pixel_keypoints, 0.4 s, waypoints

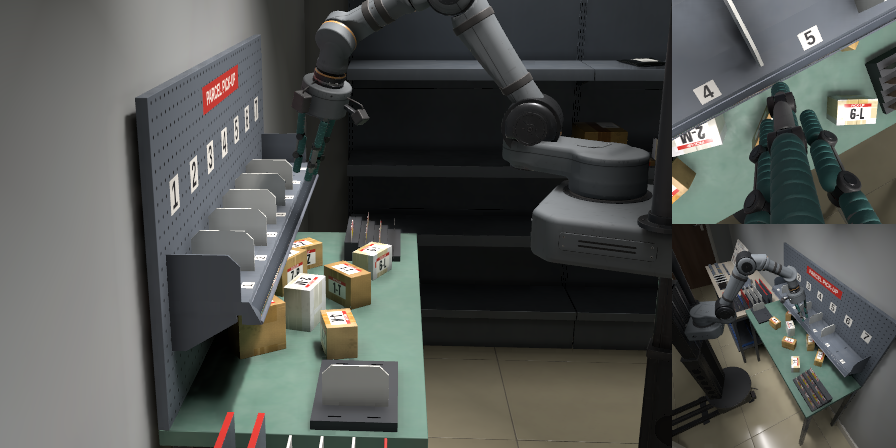R -61 -114 1873, -23 84 49, -20 -53 82, 28. Camera 706, -1 -96 -29

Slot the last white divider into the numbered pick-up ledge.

R497404417495487435483464430
